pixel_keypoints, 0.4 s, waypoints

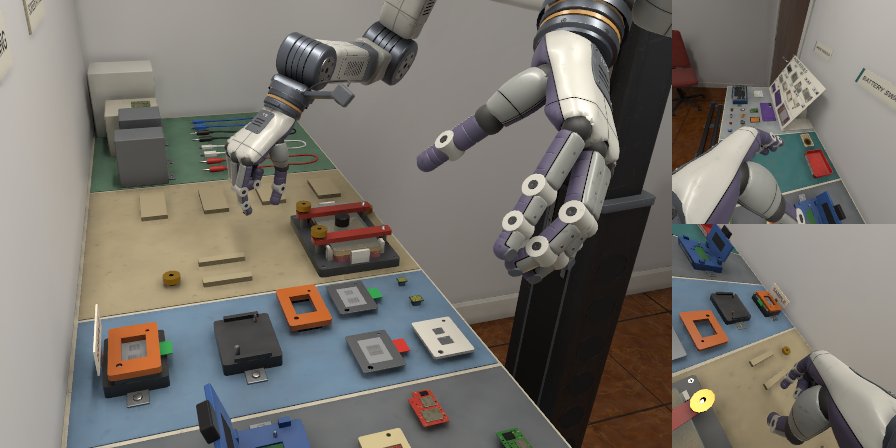R -114 -34 927, -2 89 46, -73 30 -61, 22, tips 15 21 124, 15 72 126, 6 43 74, -10 40 66, -21 39 60. L 92 -18 420, -71 68 18, -32 -55 77, 96, tips 15 12 123, 21 -106 124, 4 -106 125, -13 -107 122, -28 -104 102. Base. Camera 480, 3 -89 -46

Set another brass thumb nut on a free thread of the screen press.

R330398398349513405327526403t500500500i500500500m500500500l501500500 L768274500594402500677533500 B500500500
